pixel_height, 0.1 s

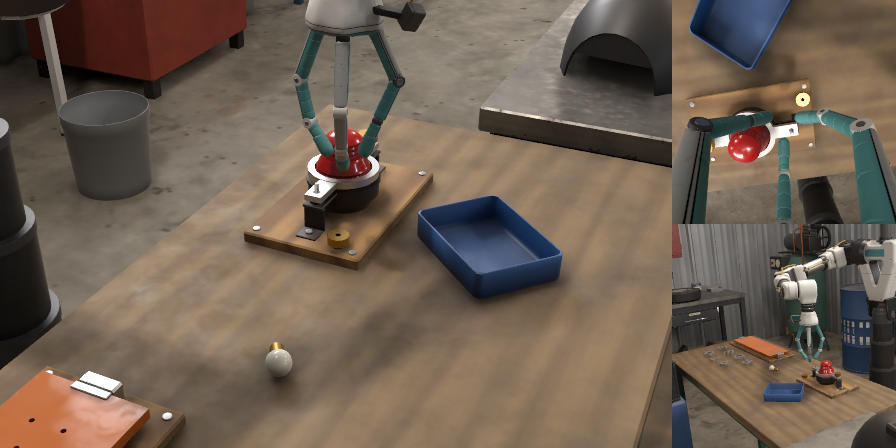R 7 460 943, -1 100 -1, -91 -1 -42, 33, tips 0 -23 200, 20 11 199, -20 11 200. Camera 577, 0 51 86, 100 1 0

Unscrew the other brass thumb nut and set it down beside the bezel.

R351121136498572499499t500500500i500500500m500500500
